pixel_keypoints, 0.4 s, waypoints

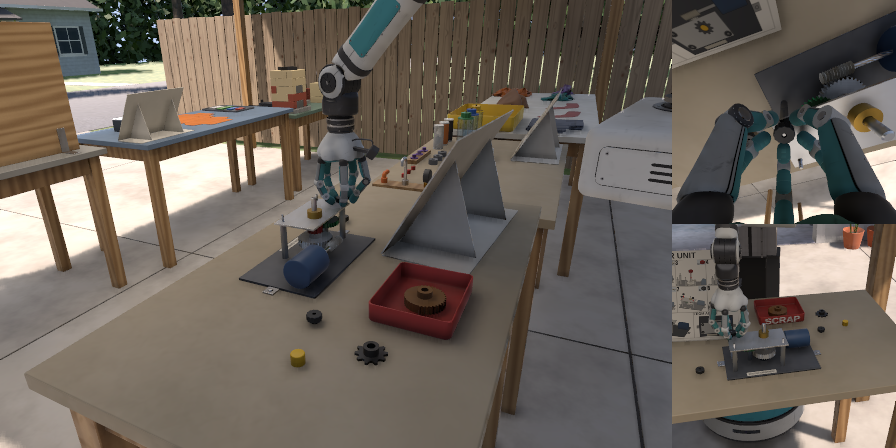R 14 -62 1041, 2 93 37, -97 -6 22, 34, tips 0 -25 147, 24 -8 147, 15 20 147, -15 20 146, -24 -8 146. Camera 438, -3 -93 -37

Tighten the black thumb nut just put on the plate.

R504380500515454521495462479t500500500i500500500m499500499r500501500l500500500
